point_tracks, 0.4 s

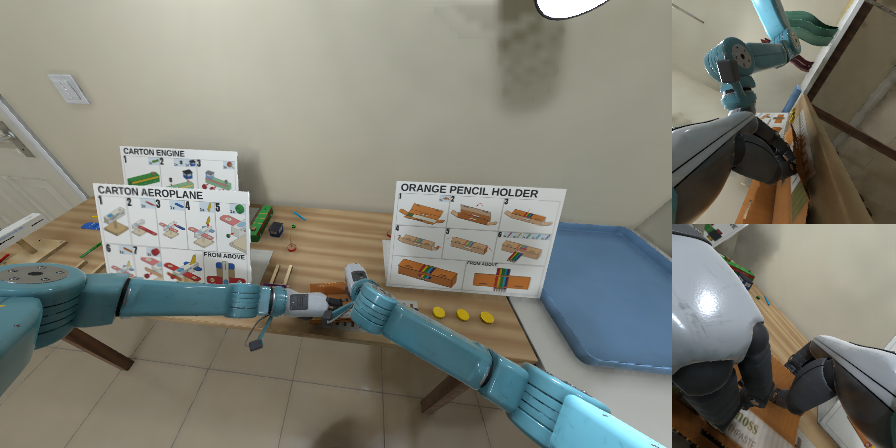R 43 181 621, -2 59 81, -7 -81 58, 5, tips 15 34 124, 21 54 125, 4 55 125. L -11 227 574, 48 43 76, -87 30 38, 1, tips 15 -39 124, 21 -55 125, 4 -56 125. Base. Head 3 41. Camera 569, 0 -75 -66
0: (354.0, 270.2, 0.524)
1: (350.8, 292.7, 0.613)
2: (349.9, 283.9, 0.628)
3: (0.015, 0.034, 0.124)
4: (0.021, 0.054, 0.125)
5: (0.004, 0.055, 0.125)
10: (302.9, 304.0, 0.483)
11: (327.1, 312.1, 0.578)
12: (334.3, 310.8, 0.570)
13: (0.015, -0.039, 0.124)
14: (0.021, -0.055, 0.125)
15: (0.004, -0.056, 0.125)
base: (0.000, 0.000, 0.000)
head: (0.050, 0.720)

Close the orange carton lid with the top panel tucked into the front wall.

0: (354.8, 273.2, 0.512)
1: (351.3, 293.2, 0.606)
2: (350.6, 285.9, 0.617)
3: (0.016, 0.044, 0.122)
4: (0.021, 0.047, 0.123)
5: (0.004, 0.051, 0.124)
10: (302.4, 306.6, 0.484)
11: (324.2, 313.7, 0.584)
12: (335.8, 312.0, 0.570)
13: (0.018, -0.026, 0.126)
